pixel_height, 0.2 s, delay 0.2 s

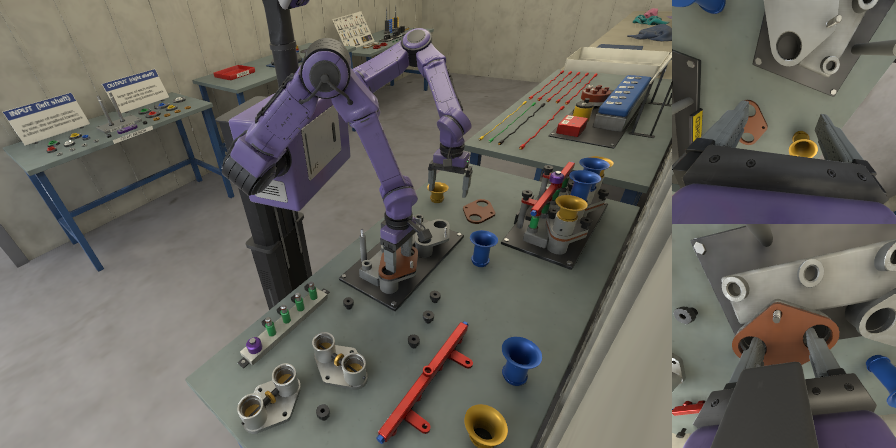R 101 700 775, 0 100 0, 67 0 75, 61. L 288 642 1019, 0 100 0, -85 0 52, 94. Base. Camera 781, -6 59 81, 100 10 0

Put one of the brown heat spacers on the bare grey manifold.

R398261073500500500490 L447188139 B500500500
